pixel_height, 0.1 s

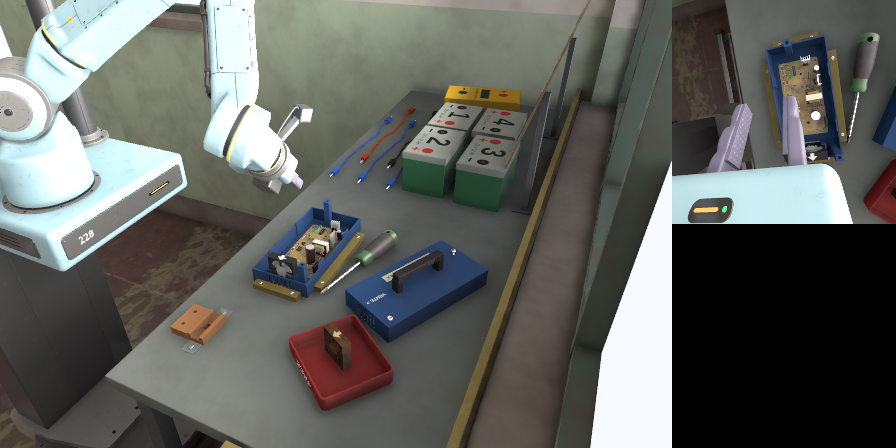R -88 431 766, 29 75 59, 89 0 -45, 34. Camera 582, -2 56 83, 100 4 0

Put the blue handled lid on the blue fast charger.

R303168181506500496500
